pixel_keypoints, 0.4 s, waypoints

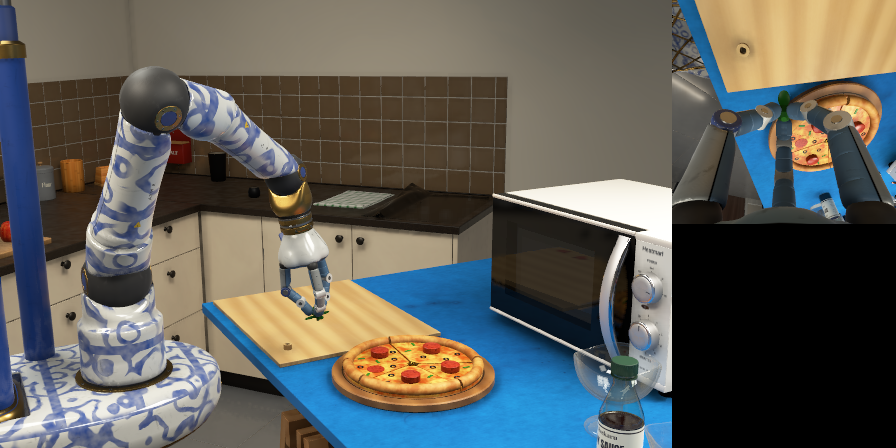R -37 151 1481, 20 94 26, 97 -16 -18, 7, tips 0 -12 146, 10 6 146, -10 6 146. Base. Camera 579, -2 -97 -22

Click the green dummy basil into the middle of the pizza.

R541546447546645447559643447t500518490i478487484m523487483 B500500500
